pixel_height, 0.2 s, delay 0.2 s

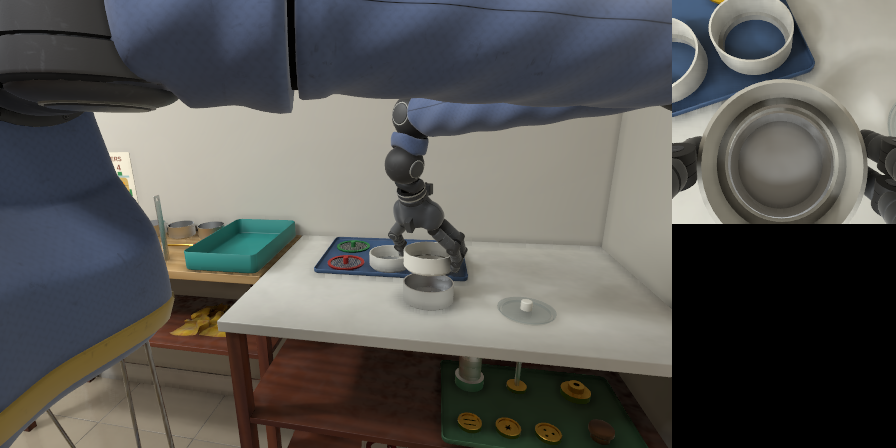R 207 345 885, 29 88 38, 80 0 -60, 113, tips 0 -70 177, 15 66 178, -15 66 178. Base. Camera 461, -1 28 96, 100 4 0

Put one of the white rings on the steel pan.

R427268081499501500485t500510501i500492500m500493501 B500500500
